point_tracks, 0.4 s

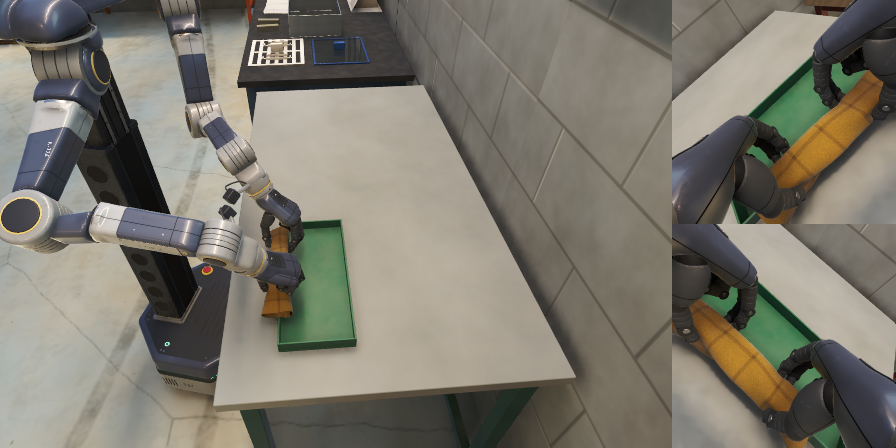R -125 134 907, -14 64 76, 93 -17 31, 35, tips 18 19 125, 24 72 126, 7 66 126, -10 43 56, -22 42 51. L -132 49 999, -12 80 58, -98 -20 9, 34, tips 18 -18 125, 23 -69 126, 5 -63 126, -10 -43 56, -22 -42 51. Base. Camera 1630, -1 -73 -68
0: (279.8, 252.2, 0.817)
1: (265.5, 287.1, 0.899)
2: (290.0, 281.6, 0.916)
3: (0.018, 0.019, 0.125)
4: (0.024, 0.072, 0.126)
5: (0.007, 0.066, 0.126)
6: (-0.010, 0.043, 0.056)
7: (-0.022, 0.042, 0.051)
10: (282.3, 201.8, 0.929)
11: (269.6, 241.0, 1.002)
12: (291.0, 245.6, 0.997)
13: (0.018, -0.018, 0.125)
14: (0.023, -0.069, 0.126)
15: (0.005, -0.063, 0.126)
16: (-0.010, -0.043, 0.056)
17: (-0.022, -0.042, 0.051)
base: (0.000, 0.000, 0.000)

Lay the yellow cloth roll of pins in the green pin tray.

0: (308.5, 256.8, 0.834)
1: (293.9, 290.0, 0.917)
2: (311.1, 286.2, 0.931)
3: (0.018, 0.053, 0.114)
4: (0.022, 0.054, 0.122)
5: (0.006, 0.051, 0.120)
6: (-0.011, 0.042, 0.056)
7: (-0.021, 0.041, 0.051)
10: (307.0, 207.0, 0.947)
11: (294.5, 245.8, 1.017)
12: (309.7, 249.2, 1.014)
13: (0.018, -0.051, 0.115)
14: (0.022, -0.052, 0.121)
15: (0.005, -0.048, 0.119)
17: (-0.021, -0.042, 0.051)
